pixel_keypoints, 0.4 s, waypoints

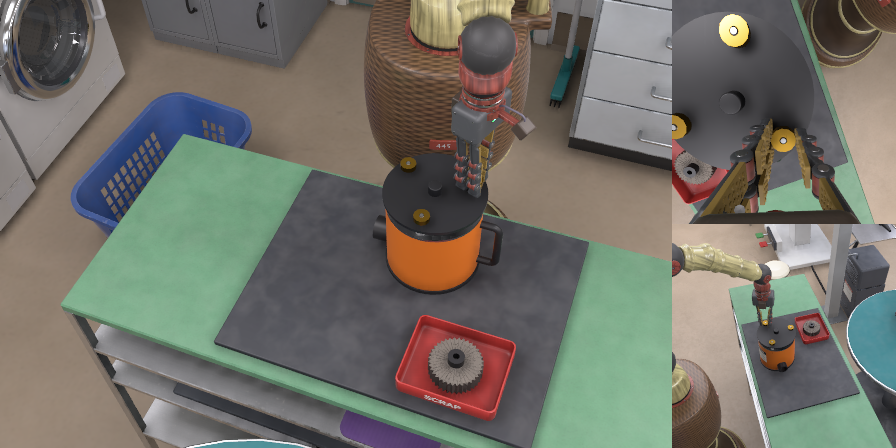R 235 -80 1391, 7 63 78, 68 -60 42, 25. Base. Camera 2124, -7 -63 -78

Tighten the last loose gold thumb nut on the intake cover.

R642352499622432504653423494 B500500500
